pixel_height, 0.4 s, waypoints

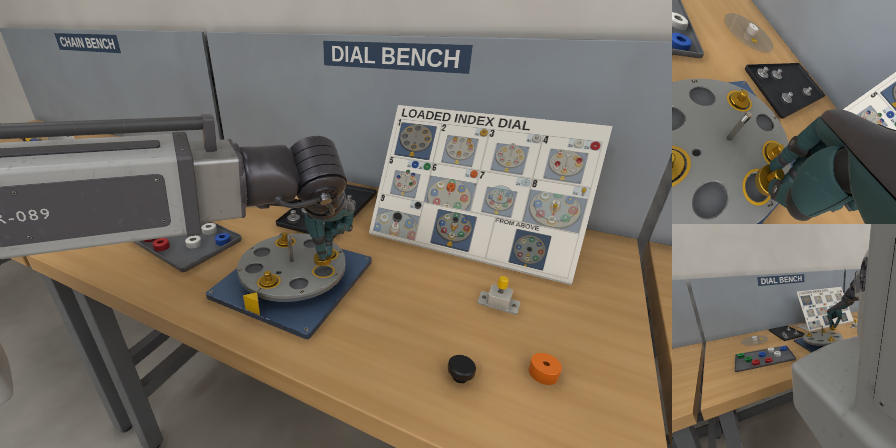R -34 401 609, 1 100 1, 10 -1 100, 0, tips 15 41 122, 24 61 123, 5 48 121, -8 28 64, -16 31 56. Base. Camera 494, -1 50 87, 100 3 0

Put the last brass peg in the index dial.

R323256079499500500501t503514495i499492498m500496498r500500498l500500501 B500500500
